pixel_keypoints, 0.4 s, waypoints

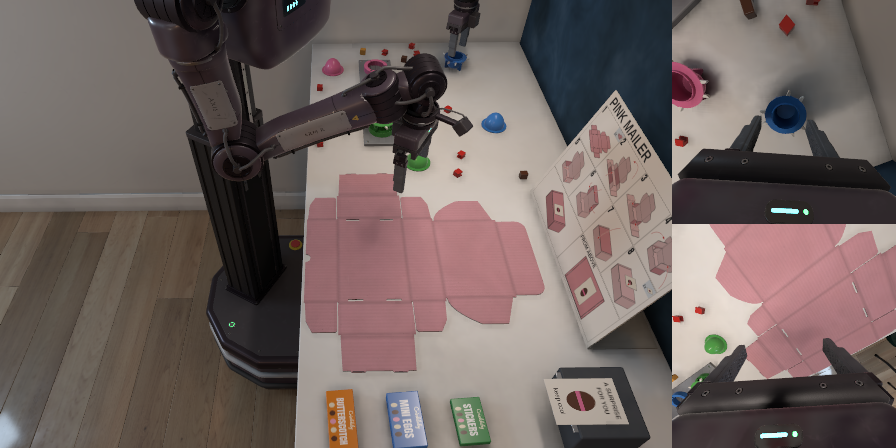R 153 -113 1047, 0 66 75, -49 65 -57, 110. L 369 -538 1566, 1 67 74, 59 -60 54, 64. Base. Camera 1698, -1 -66 -75

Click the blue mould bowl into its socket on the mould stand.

R581344500586388500560445500 L626188512625236511612253512 B500500500
